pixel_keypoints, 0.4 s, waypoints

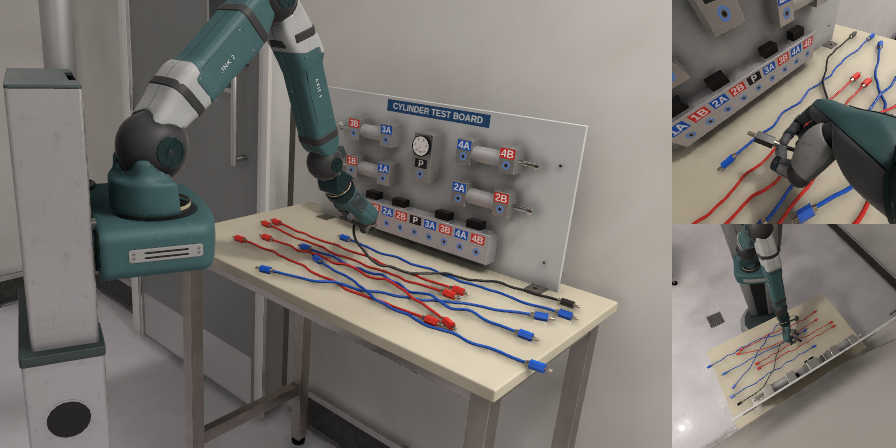R 45 4 1498, -18 44 88, 88 48 -6, 0, tips 18 35 107, 19 51 108, 7 45 63. Base. Camera 1396, 5 -95 -31

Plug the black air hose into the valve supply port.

R537480476525507482531516480t501513493i502488492m500500499 B500500500
